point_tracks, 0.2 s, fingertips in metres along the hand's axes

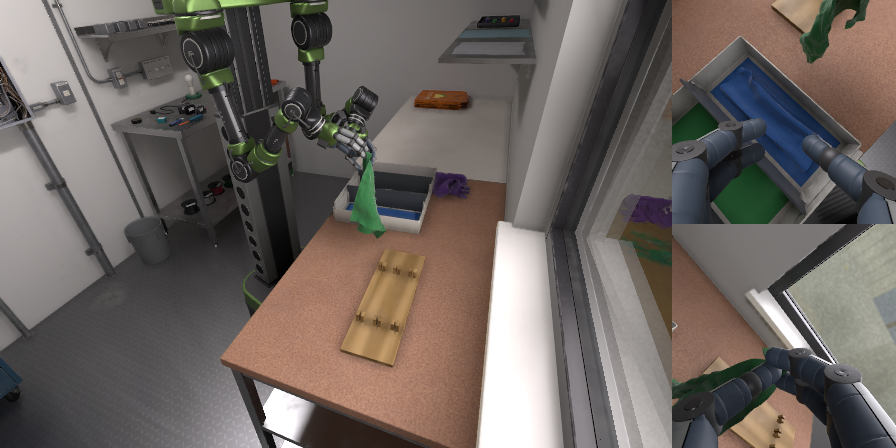R 81 -213 1033, 87 47 -17, 0 -34 -94, 0, tips 0 -11 141, 12 -6 143, -12 -2 145. L 103 -220 1295, 28 95 12, -94 30 -18, 30, tips 0 24 146, 12 -23 147, -12 -23 146. Base. Camera 768, -6 -82 -57
0: (327.4, 133.2, 1.053)
1: (362.4, 152.4, 1.042)
2: (362.9, 148.8, 1.023)
3 thumb: (0.000, -0.011, 0.141)
4 index: (0.012, -0.006, 0.143)
5 middle: (-0.012, -0.002, 0.145)
10: (354.0, 131.4, 1.280)
11: (356.7, 165.2, 1.290)
12: (369.3, 161.5, 1.299)
13 thumb: (0.000, 0.024, 0.146)
14 index: (0.012, -0.023, 0.147)
15 middle: (-0.012, -0.023, 0.146)
base: (0.000, 0.000, 0.000)

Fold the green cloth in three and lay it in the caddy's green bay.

0: (327.4, 133.1, 1.053)
1: (362.3, 152.3, 1.042)
2: (362.9, 148.6, 1.023)
3 thumb: (0.000, 0.012, 0.128)
4 index: (0.012, -0.022, 0.133)
5 middle: (-0.012, -0.023, 0.131)
10: (353.9, 131.3, 1.281)
11: (356.7, 165.1, 1.290)
12: (369.2, 161.5, 1.299)
